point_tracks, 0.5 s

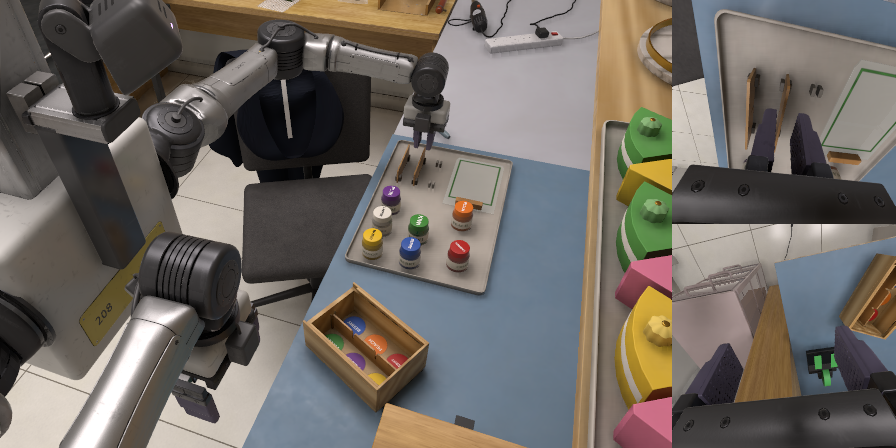R -131 170 645, 3 70 71, 34 -67 66, 94. L 208 -196 1307, 4 71 71, 94 22 -26, 18. Camera 877, -3 -70 -71
0: (202.3, 307.4, 0.560)
1: (198.1, 412.8, 0.608)
2: (244.6, 329.7, 0.683)
10: (427.2, 95.6, 1.222)
11: (430.9, 141.2, 1.302)
12: (415.1, 138.3, 1.312)

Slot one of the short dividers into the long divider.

0: (202.4, 307.4, 0.560)
1: (198.1, 412.7, 0.608)
2: (244.7, 329.7, 0.683)
10: (425.6, 109.2, 1.246)
11: (429.4, 153.1, 1.326)
12: (413.8, 150.2, 1.336)
